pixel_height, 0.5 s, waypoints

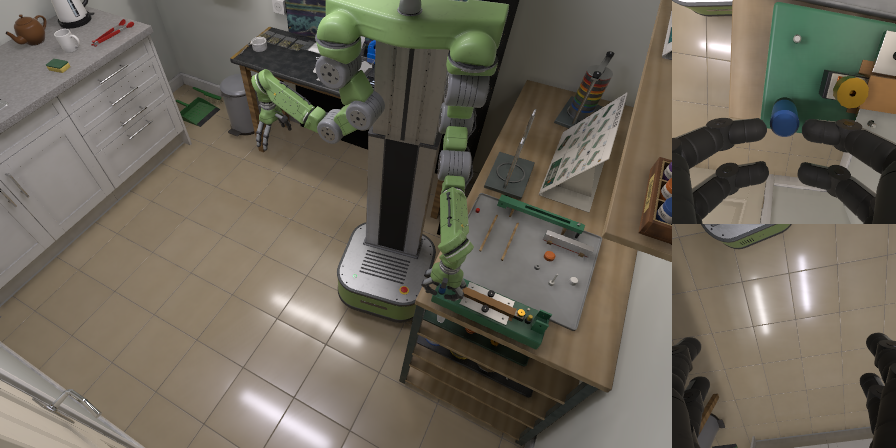R -297 1198 1408, 0 100 0, -61 0 -79, 126, tips 18 -74 147, 18 74 147, -18 74 147, -18 -74 147. L 294 1258 701, 0 100 0, 93 0 -38, 24, tips 19 20 130, 18 -20 130, -18 -19 130, -18 19 130. Base. Camera 1341, -3 79 62, 100 4 0

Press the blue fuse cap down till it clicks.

R273135143r500500500 L440292073t499500500i500500500m500499500r500502500 B500500500
